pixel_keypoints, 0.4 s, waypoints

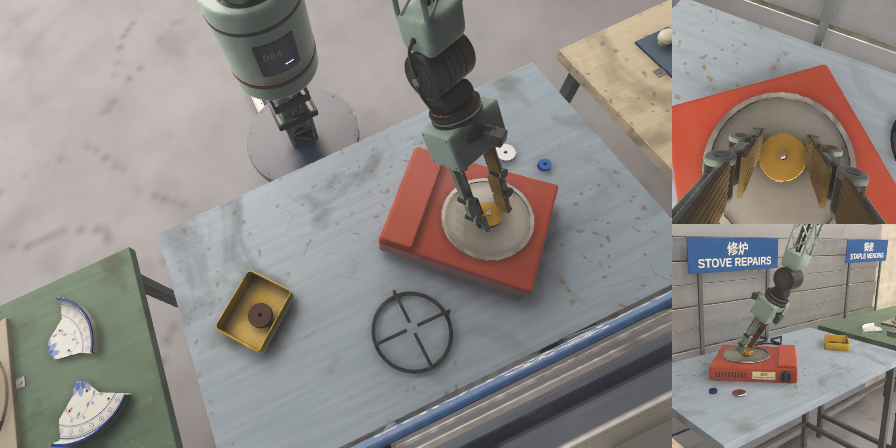R 323 -27 877, 46 69 56, -76 63 -15, 51. Camera 943, -14 -39 -91

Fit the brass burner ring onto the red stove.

R637415506667461508638500505
